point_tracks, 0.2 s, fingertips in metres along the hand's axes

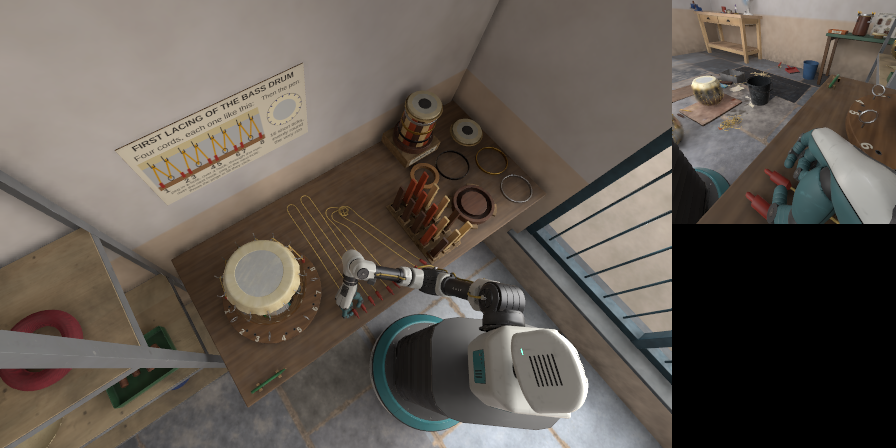R 76 342 1363, 37 66 66, -66 68 -31, 13, tips 18 27 106, 18 67 107, 6 44 74, -10 40 66, -22 39 60. Base. Camera 1405, 3 -38 -92
0: (343.6, 294.0, 1.284)
1: (357.1, 306.8, 1.368)
2: (351.7, 313.1, 1.358)
3 thumb: (0.018, 0.027, 0.106)
4 index: (0.018, 0.067, 0.107)
5 middle: (0.006, 0.044, 0.074)
6 ring: (-0.010, 0.040, 0.066)
7 little: (-0.022, 0.039, 0.060)
base: (0.000, 0.000, 0.000)

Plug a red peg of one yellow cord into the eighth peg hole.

0: (342.7, 295.6, 1.288)
1: (356.6, 307.3, 1.373)
2: (351.6, 314.0, 1.362)
3 thumb: (0.018, 0.028, 0.106)
6 ring: (-0.010, 0.040, 0.067)
7 little: (-0.021, 0.039, 0.060)
